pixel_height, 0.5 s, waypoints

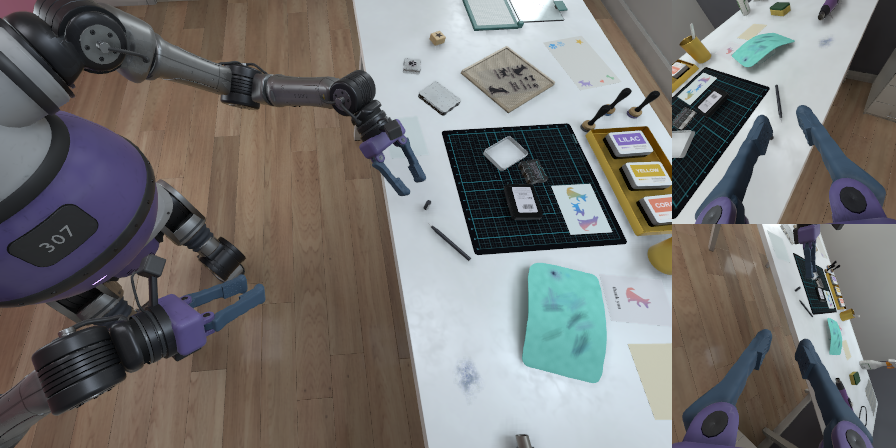R -136 500 121, 67 52 53, 74 -50 -44, 32. L 155 575 365, 58 53 -62, -73 0 -68, 32. Camera 706, 0 91 42, 100 0 0

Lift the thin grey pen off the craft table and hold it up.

R297269170458492492500 L441218053516500515500
